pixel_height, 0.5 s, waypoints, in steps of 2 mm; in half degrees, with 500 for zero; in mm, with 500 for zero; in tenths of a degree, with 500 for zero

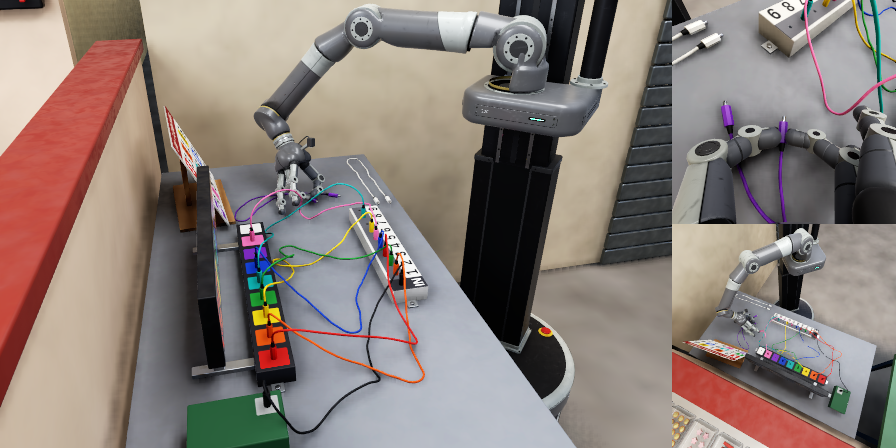R -80 716 1463, 43 73 -53, -63 -17 -76, 4, tips 0 -16 158, 30 98 175, 0 12 161, -30 102 174. Base. Camera 1535, -1 48 88, 100 1 0

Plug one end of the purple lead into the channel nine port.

R310167457502500500496t500519487i500496501m500470478r500498501 B500500500
